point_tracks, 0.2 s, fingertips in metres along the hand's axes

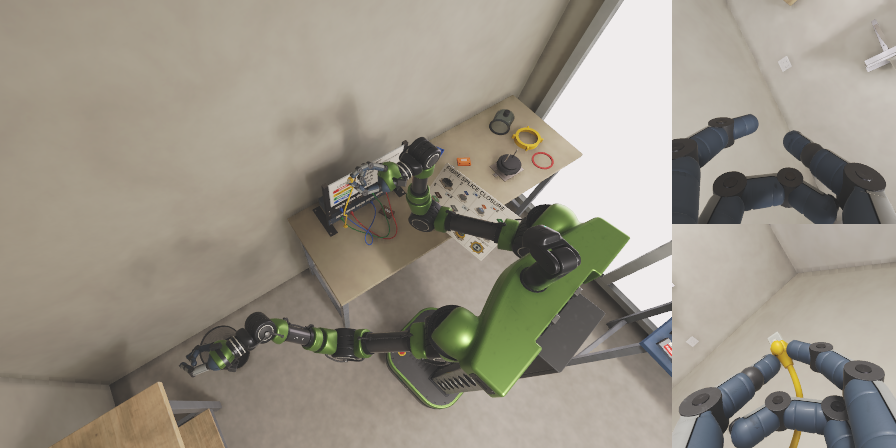R 50 -129 1016, -92 7 -39, 10 -91 -40, 0, tips 0 -12 146, 12 11 147, -12 -22 98. L -438 404 1054, -95 26 17, 0 53 -85, 0, tips 0 8 145, 12 -29 147, -12 22 97. Base. Camera 2552, -5 -44 -89
0: (389.4, 176.0, 1.063)
1: (352.3, 180.5, 1.020)
2: (353.2, 173.6, 1.012)
3 thumb: (0.000, -0.012, 0.146)
4 index: (0.012, 0.011, 0.147)
5 middle: (-0.012, -0.022, 0.098)
10: (221.7, 353.2, 1.034)
11: (183.6, 364.4, 1.046)
12: (186.1, 358.5, 1.063)
13 thumb: (0.000, 0.008, 0.145)
14 index: (0.012, -0.029, 0.147)
15 middle: (-0.012, 0.022, 0.097)
base: (0.000, 0.000, 0.000)

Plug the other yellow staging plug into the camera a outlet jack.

0: (390.8, 175.3, 1.063)
1: (353.8, 179.6, 1.020)
2: (354.6, 172.8, 1.012)
3 thumb: (0.000, 0.000, 0.142)
4 index: (0.012, -0.007, 0.139)
5 middle: (-0.012, -0.022, 0.097)
10: (222.8, 352.5, 1.032)
11: (184.5, 363.8, 1.044)
12: (187.0, 357.7, 1.061)
base: (0.000, -0.001, -0.001)
